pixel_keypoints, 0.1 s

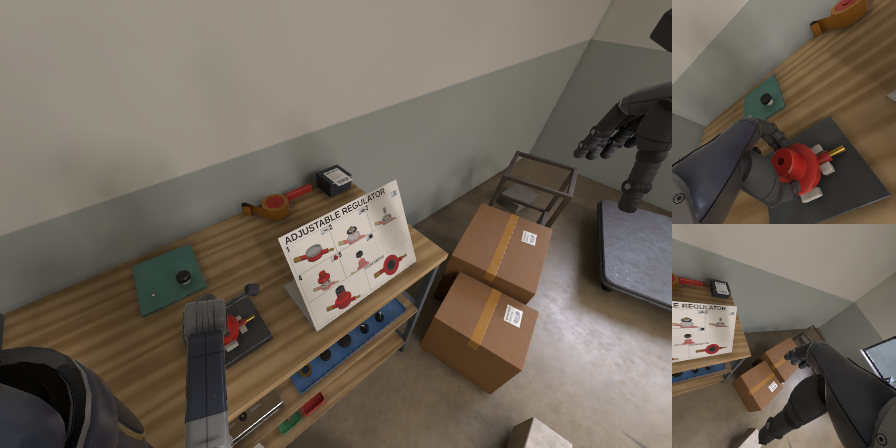R 345 -65 359, 0 72 70, 21 -68 70, 96, tips 15 -12 123, 21 106 124, 4 106 125, -13 107 122, -28 104 102. L -299 256 726, 1 72 69, 65 53 -55, 48, tips 15 -15 124, 24 -78 125, 6 -78 125, -10 -40 66, -21 -39 59. Base. Head 12 44. Camera 780, 0 -72 -70

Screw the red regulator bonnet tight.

R847269499790465499748390499 L369609501395655509374636494t500500500i500500500m500500500r500500500l500500500 B500500500
